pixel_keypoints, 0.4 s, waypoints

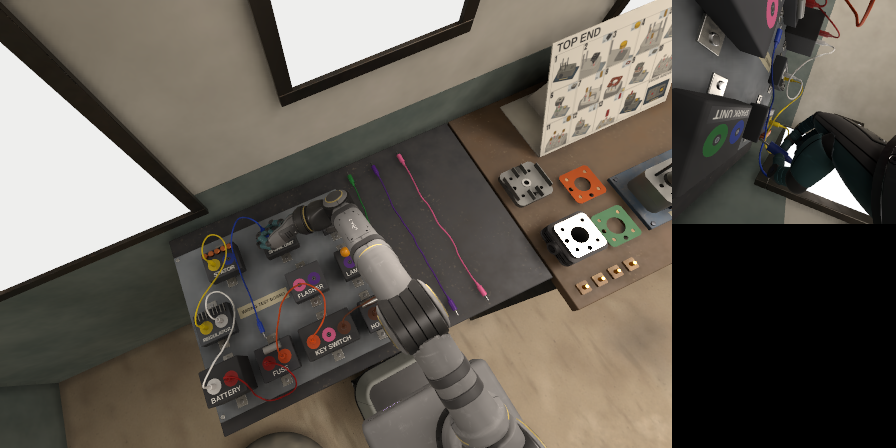R -180 16 865, -73 -20 66, -54 75 -37, 1, tips 16 29 90, 15 47 92, 6 38 53. Base. Camera 901, -6 -36 -93

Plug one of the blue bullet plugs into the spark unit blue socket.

R456525501427504500422511503t500504498i501496498m500500501 B500500500
